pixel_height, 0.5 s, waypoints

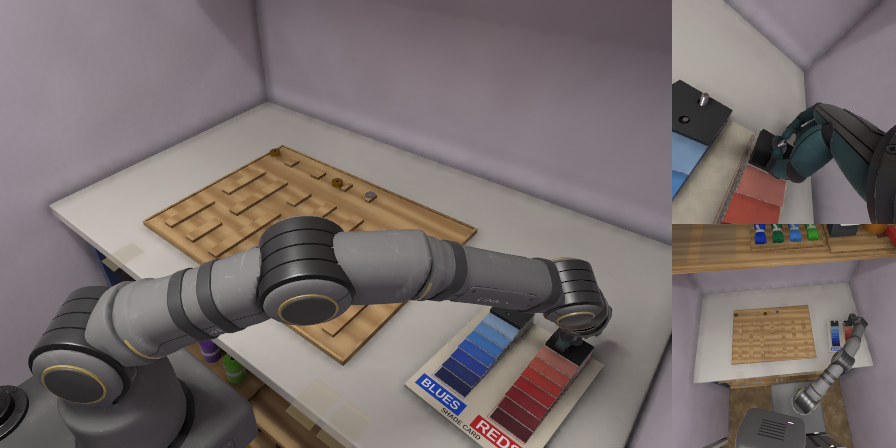R 335 610 476, -1 100 5, 87 -2 50, 9, tips 15 23 91, 15 53 92, 5 37 54. Base. Camera 651, -2 62 79, 100 4 0

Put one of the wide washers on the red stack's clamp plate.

R574341040500500500501t500499500i500501500m500500500 B500500500
